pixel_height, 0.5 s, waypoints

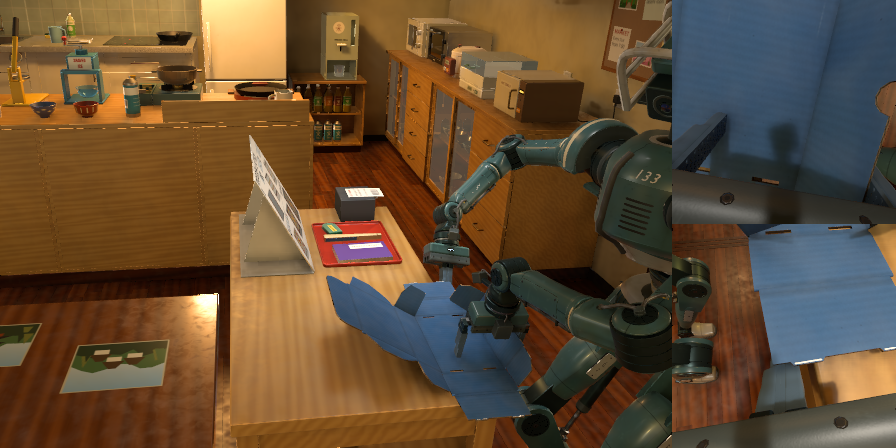R 301 782 1379, -6 77 -63, -97 -20 -16, 0. L 336 753 1087, -6 98 21, 99 4 13, 110. Base. Camera 847, 1 40 92, 100 -3 0

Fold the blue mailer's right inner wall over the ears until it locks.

R447267151454495472501 L486353086500500496500
